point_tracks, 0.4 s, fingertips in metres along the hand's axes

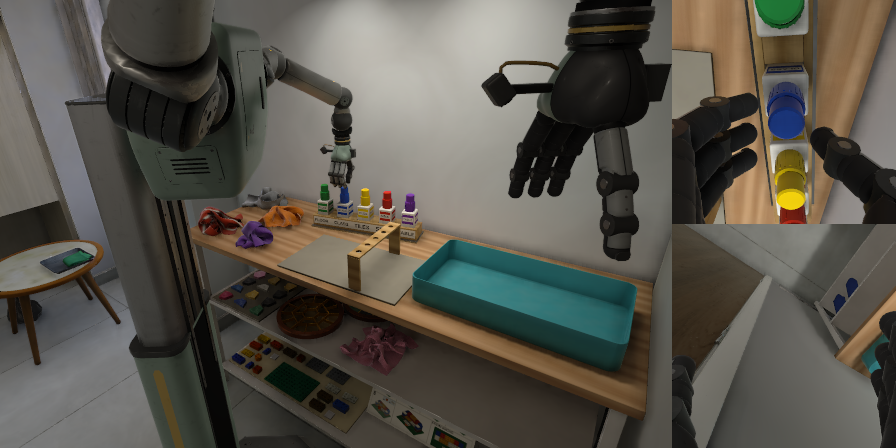R 235 -17 399, 5 91 41, 0 -41 91, 126, tips 0 -75 145, 23 74 147, 0 74 147, -23 74 147. L 31 -164 1537, 4 91 40, 56 -36 75, 38, tips 0 28 145, 23 -27 147, 0 -27 147, -23 -27 146. Base. Camera 670, -5 -91 -41
0: (595.5, 79.4, 0.350)
1: (616.0, 238.5, 0.333)
2: (535.5, 183.1, 0.466)
3 thumb: (0.000, -0.075, 0.145)
4 index: (0.023, 0.074, 0.147)
5 middle: (0.000, 0.074, 0.147)
6 ring: (-0.023, 0.074, 0.147)
10: (341.8, 149.9, 1.489)
11: (347.0, 178.5, 1.559)
12: (338.8, 182.7, 1.516)
13 thumb: (0.000, 0.028, 0.145)
14 index: (0.023, -0.027, 0.147)
15 middle: (0.000, -0.027, 0.147)
16 ring: (-0.023, -0.027, 0.146)
base: (0.000, 0.000, 0.000)

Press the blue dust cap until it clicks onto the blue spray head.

0: (595.0, 79.5, 0.350)
1: (615.6, 239.0, 0.332)
2: (535.1, 183.2, 0.465)
10: (335.5, 142.8, 1.416)
11: (342.7, 172.4, 1.494)
12: (330.8, 178.1, 1.435)
13 thumb: (0.000, 0.041, 0.145)
14 index: (0.023, -0.039, 0.147)
15 middle: (0.000, -0.039, 0.147)
16 ring: (-0.023, -0.039, 0.146)
